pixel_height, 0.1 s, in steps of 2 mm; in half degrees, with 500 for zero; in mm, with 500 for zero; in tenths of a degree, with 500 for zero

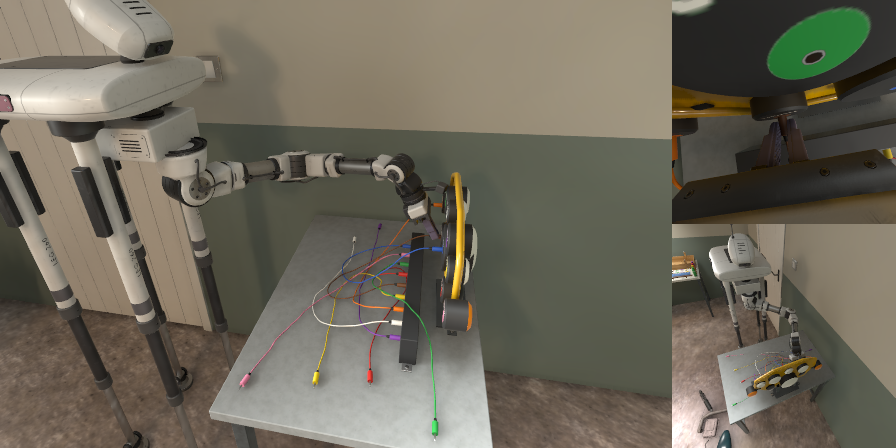R 265 619 991, 48 87 -11, -22 0 -98, 11. Base. Camera 1517, -2 50 86, 100 3 0

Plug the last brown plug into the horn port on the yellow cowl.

R433232450499500498511 B500500500
